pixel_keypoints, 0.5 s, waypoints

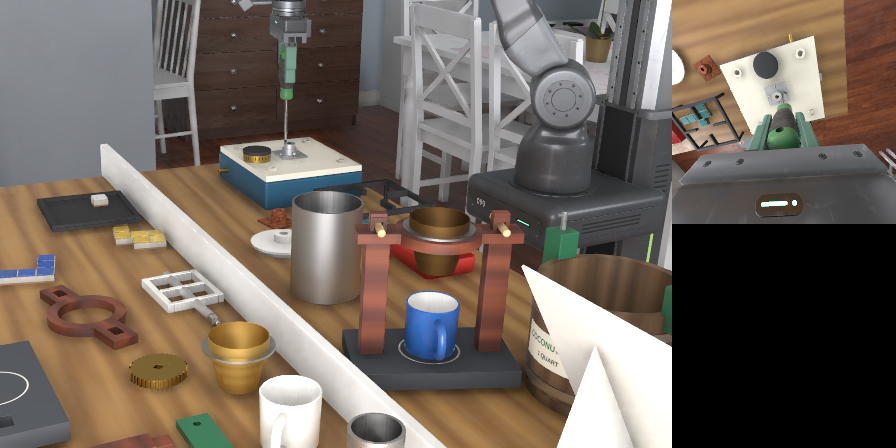R -100 -305 1938, -4 94 35, -31 -34 89, 33. Base. Camera 1403, 4 -94 -34

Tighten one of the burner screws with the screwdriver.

R452187502456276513446275490 B500500500
